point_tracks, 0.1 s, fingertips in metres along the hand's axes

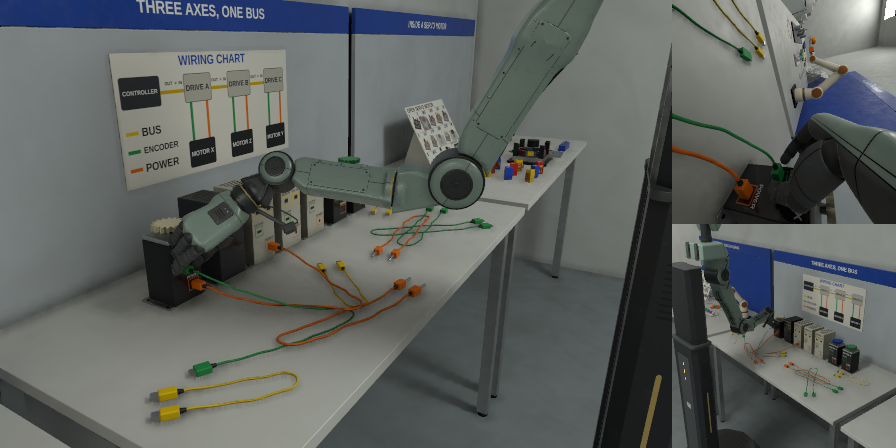R -298 81 1071, -58 60 55, -52 24 -82, 18, tips 21 31 148, 20 82 150, 8 53 83, -13 50 75. Base. Camera 521, 0 -95 -32
0: (214.7, 227.4, 1.006)
1: (194.3, 260.1, 1.087)
2: (180.3, 265.8, 1.055)
3 thumb: (0.021, 0.031, 0.148)
4 index: (0.020, 0.082, 0.150)
5 middle: (0.008, 0.053, 0.083)
6 ring: (-0.013, 0.050, 0.075)
base: (0.000, 0.000, 0.000)

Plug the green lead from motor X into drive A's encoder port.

0: (220.1, 224.5, 1.003)
1: (199.3, 257.5, 1.084)
2: (185.3, 263.2, 1.053)
3 thumb: (0.020, 0.030, 0.149)
4 index: (0.019, 0.082, 0.150)
5 middle: (0.008, 0.053, 0.086)
6 ring: (-0.013, 0.048, 0.080)
